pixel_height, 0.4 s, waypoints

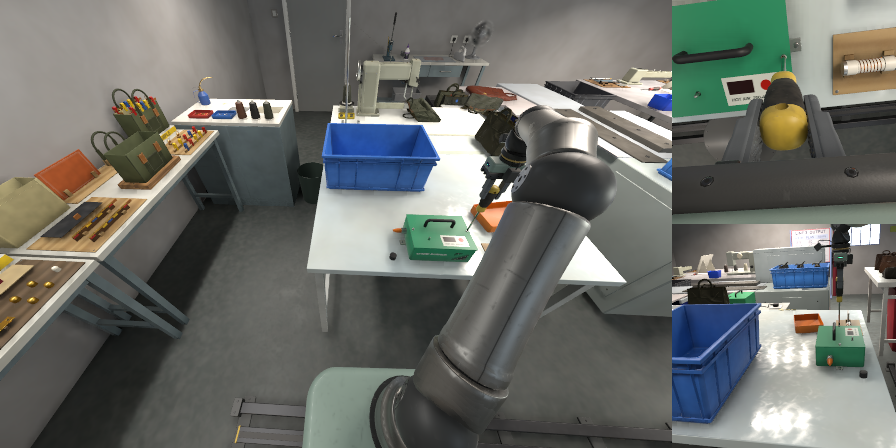R 487 447 557, 1 100 1, 100 -1 -8, 31. Base. Camera 703, 0 72 69, 100 0 0

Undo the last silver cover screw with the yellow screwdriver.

R489194253500388500491
